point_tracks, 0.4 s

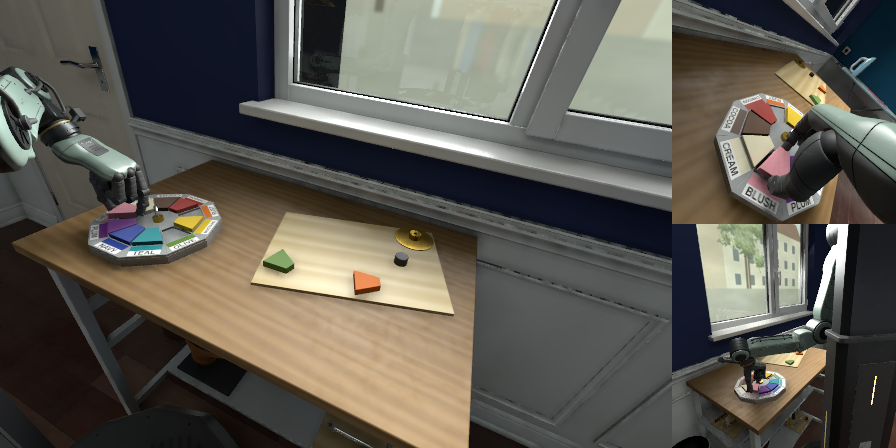R -478 -41 690, -9 84 54, 99 12 -1, 30, tips 19 21 149, 19 87 150, 8 54 76, -14 51 68. Camera 440, 10 -84 -54
0: (109.2, 154.4, 0.625)
1: (114.6, 203.6, 0.690)
2: (136.2, 206.2, 0.689)
3: (0.019, 0.021, 0.149)
4: (0.019, 0.087, 0.150)
5: (0.008, 0.054, 0.076)
6: (-0.014, 0.051, 0.068)

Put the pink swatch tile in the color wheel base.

0: (111.1, 159.1, 0.630)
1: (119.4, 207.8, 0.695)
2: (134.5, 209.7, 0.695)
3: (0.020, 0.035, 0.147)
4: (0.021, 0.074, 0.148)
